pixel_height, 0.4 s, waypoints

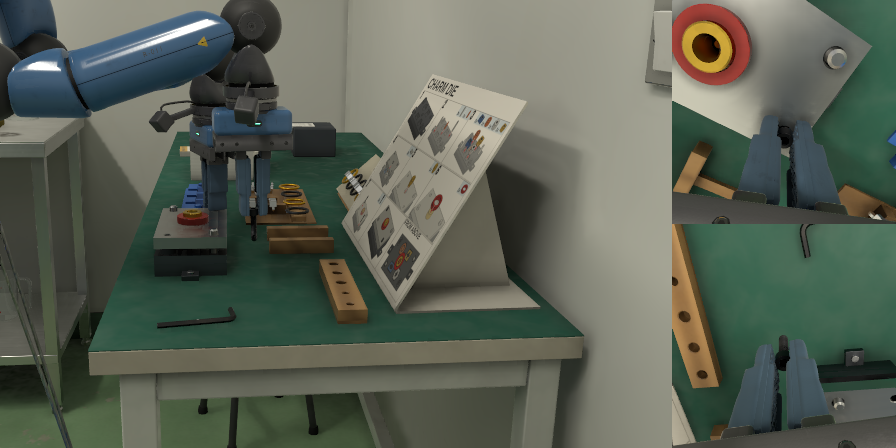R -100 239 979, 1 100 0, -98 1 -22, 11. L -183 289 1202, 0 100 1, -47 0 89, 12. Base. Camera 361, 1 26 97, 100 -2 0

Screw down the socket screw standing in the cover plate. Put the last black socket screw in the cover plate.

R196193122500468501489 L214199073500500500488 B500500500
